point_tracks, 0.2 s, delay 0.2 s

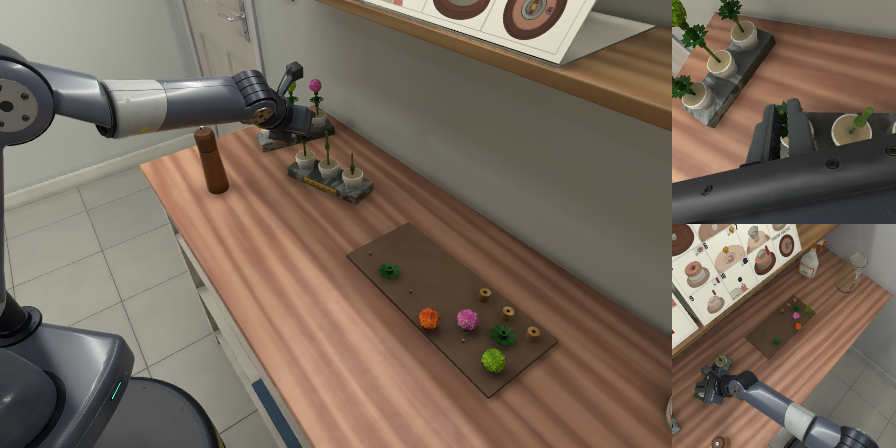R -72 -201 920, 30 3 95, 93 21 -30, 10. Base. Camera 568, -4 -75 -66
0: (277.1, 113.9, 0.806)
1: (294.9, 128.1, 0.925)
2: (307.7, 130.1, 0.915)
base: (0.000, 0.000, 0.000)

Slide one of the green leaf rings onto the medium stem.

0: (277.5, 116.8, 0.810)
1: (292.2, 130.5, 0.931)
2: (310.8, 133.4, 0.918)
